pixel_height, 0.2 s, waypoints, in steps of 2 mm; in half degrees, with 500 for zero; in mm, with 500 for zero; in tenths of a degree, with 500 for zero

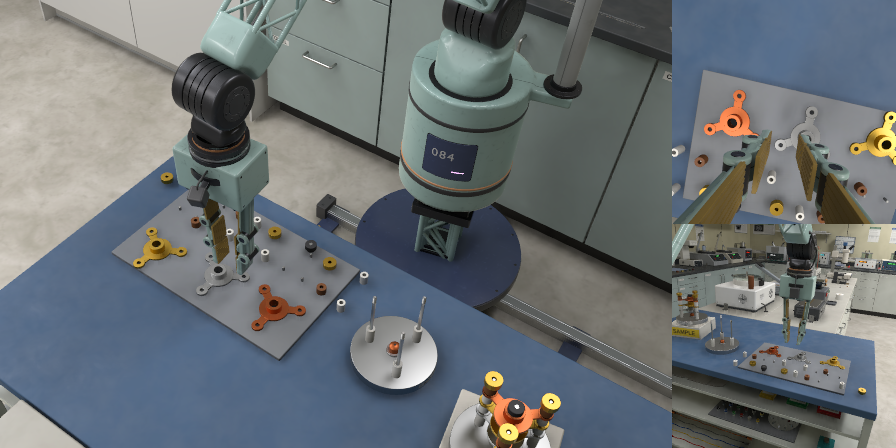R -138 984 855, 1 100 0, -86 1 50, 36. Base. Camera 1939, 3 73 69, 100 -4 0

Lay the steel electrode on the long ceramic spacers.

R213253467500508501500 B500500500
